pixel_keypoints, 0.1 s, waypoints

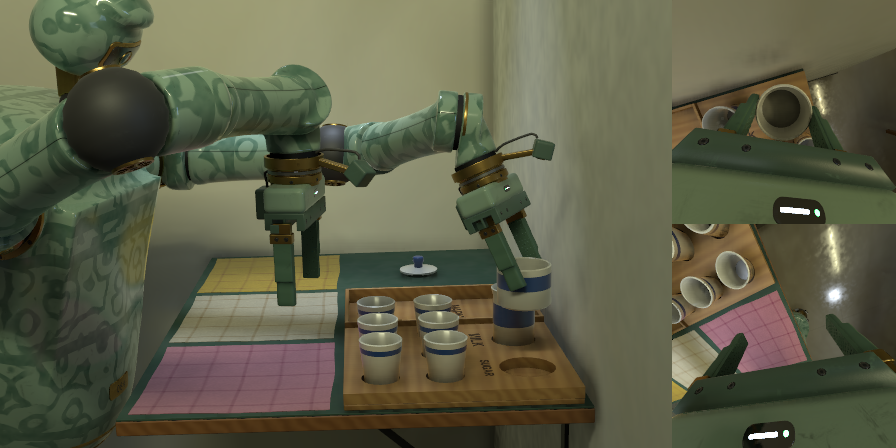R -43 68 1132, 4 98 21, -20 21 -96, 110. L 240 61 1207, 41 91 -1, -50 21 -84, 67. Base. Camera 467, -4 -98 -21

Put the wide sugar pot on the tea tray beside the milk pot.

R458435500 L650511505677654506700627501 B500500500
